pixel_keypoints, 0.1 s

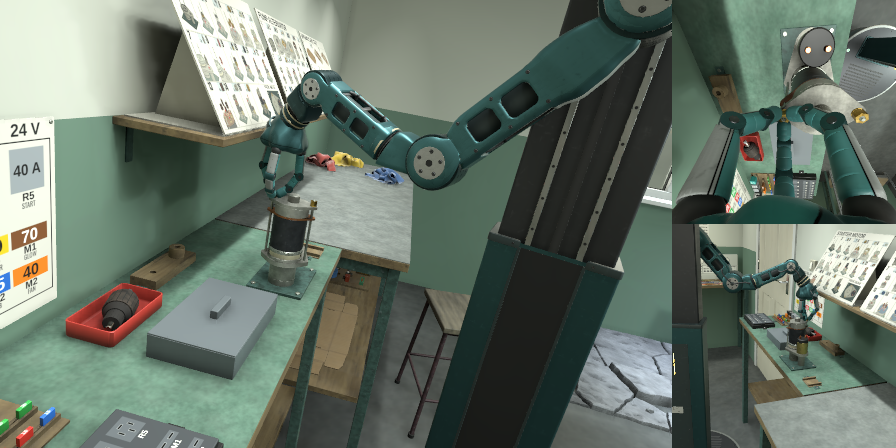R -133 -72 956, -24 92 31, 70 39 -59, 7, tips 0 -12 152, 10 6 151, -10 6 151. Base. Camera 462, 18 -94 -31

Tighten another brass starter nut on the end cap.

R449367499434444504442453494t500522487i474485480m527485479 B500500500
